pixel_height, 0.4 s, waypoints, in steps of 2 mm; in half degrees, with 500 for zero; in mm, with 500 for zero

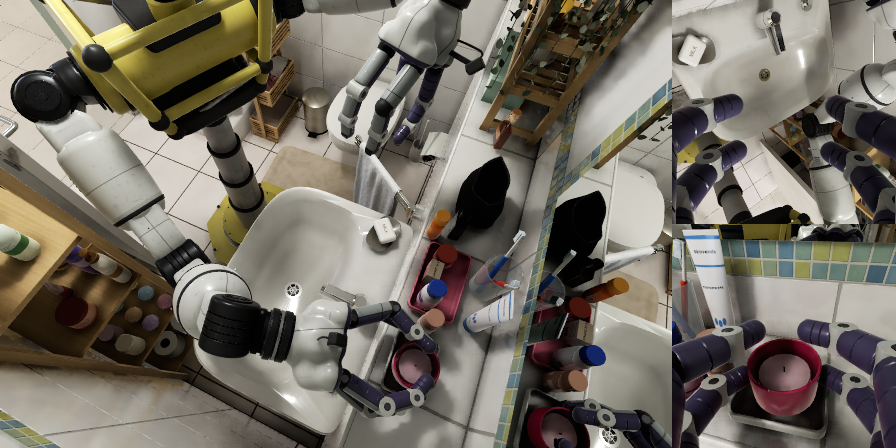R 155 683 49, 95 25 -16, -17 0 -99, 33, tips 29 -31 231, 29 27 230, -29 51 234, -29 -51 234. L 87 549 470, -36 85 -39, -57 -53 -63, 88, tips 30 57 234, 29 -57 235, -29 -57 235, -29 57 235. Camera 1902, 1 90 43, 100 -1 0

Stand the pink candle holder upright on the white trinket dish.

R415365606500499501499t500500500i500499500m500479495r500521495 L376130677500500500499t500500500i500500500m500499500r500501500
